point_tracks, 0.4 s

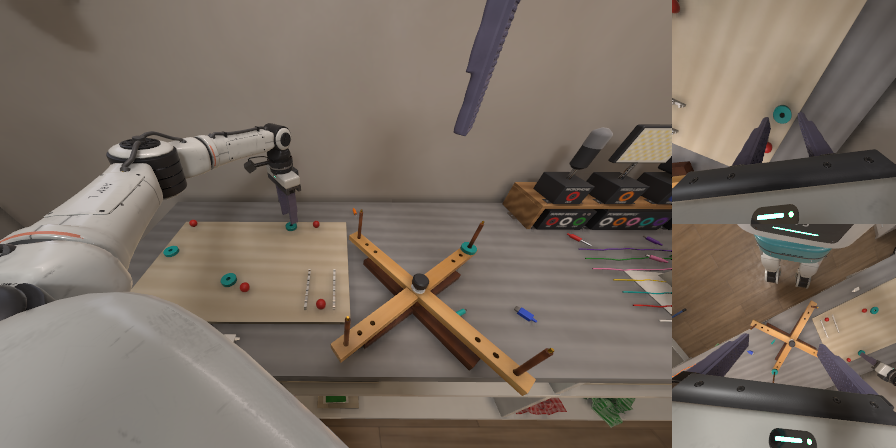R 170 -65 161, 0 76 64, -81 -37 44, 128. L -157 -30 754, 0 77 64, -59 -52 62, 52. Base. Head 36 40. Camera 528, 0 -76 -64
0: (787.2, -195.8, 0.084)
1: (735.6, 157.5, 0.128)
2: (461.1, 115.7, 0.194)
10: (283.1, 182.6, 0.677)
11: (283.6, 208.9, 0.776)
12: (293.6, 219.5, 0.732)
base: (0.000, 0.000, 0.000)
head: (0.620, 0.700)

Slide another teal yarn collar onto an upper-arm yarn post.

0: (786.6, -195.1, 0.084)
1: (735.3, 157.5, 0.129)
2: (461.1, 115.8, 0.194)
10: (285.3, 193.0, 0.697)
11: (285.5, 217.3, 0.796)
12: (295.2, 228.1, 0.752)
